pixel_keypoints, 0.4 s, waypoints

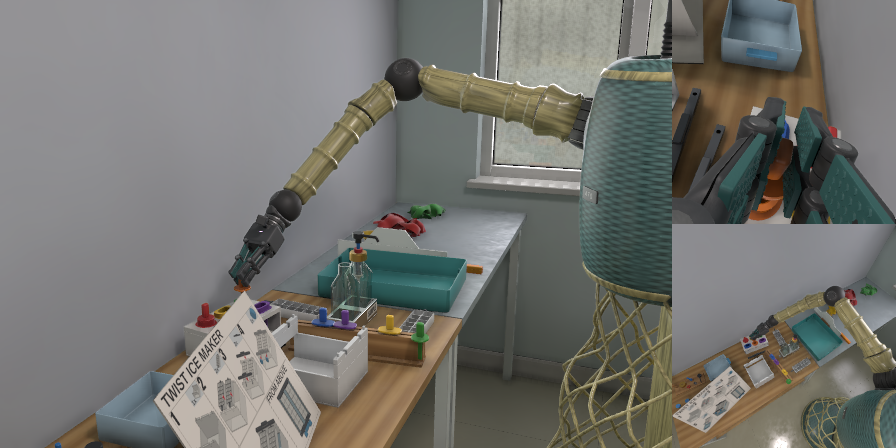R -233 124 1618, -43 74 -51, -84 -13 52, 11. Camera 1545, -1 -96 -27

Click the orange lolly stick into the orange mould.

R428529503408586505402583501
